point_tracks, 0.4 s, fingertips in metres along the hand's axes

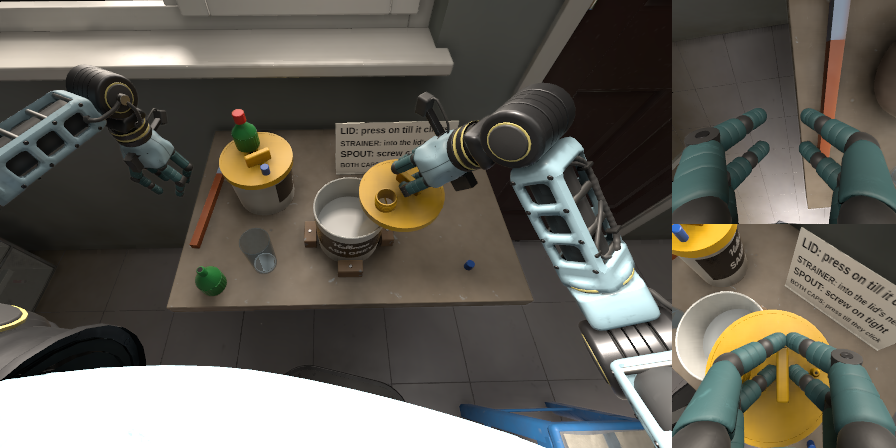R 122 -90 521, -35 6 93, 77 -55 33, 0, tips 19 -5 131, 19 9 130, -19 11 132, -19 -13 131. L -356 -87 647, 0 52 85, 99 10 -7, 30, tips 19 23 131, 19 -24 131, -19 -23 131, -19 23 131. Base. Camera 579, 0 -52 -85
0: (455.0, 152.1, 0.409)
1: (400.7, 174.2, 0.518)
2: (408.7, 168.6, 0.524)
3 thumb: (0.019, -0.005, 0.131)
4 index: (0.019, 0.009, 0.130)
5 middle: (-0.019, 0.011, 0.132)
6 ring: (-0.019, -0.013, 0.131)
10: (139.3, 140.8, 0.544)
11: (181.7, 183.7, 0.645)
12: (159.4, 181.5, 0.649)
13 thumb: (0.019, 0.023, 0.131)
14 index: (0.019, -0.024, 0.131)
15 middle: (-0.019, -0.023, 0.131)
16 ring: (-0.019, 0.023, 0.131)
base: (0.000, 0.000, 0.000)

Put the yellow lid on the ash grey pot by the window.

0: (391.1, 162.3, 0.396)
1: (358.9, 176.2, 0.511)
2: (369.5, 172.9, 0.515)
3 thumb: (0.019, -0.003, 0.130)
4 index: (0.019, 0.006, 0.129)
5 middle: (-0.019, 0.005, 0.129)
6 ring: (-0.019, -0.007, 0.129)
10: (139.3, 140.9, 0.544)
11: (181.7, 183.7, 0.645)
12: (159.5, 181.6, 0.649)
13 thumb: (0.019, 0.024, 0.131)
14 index: (0.019, -0.023, 0.131)
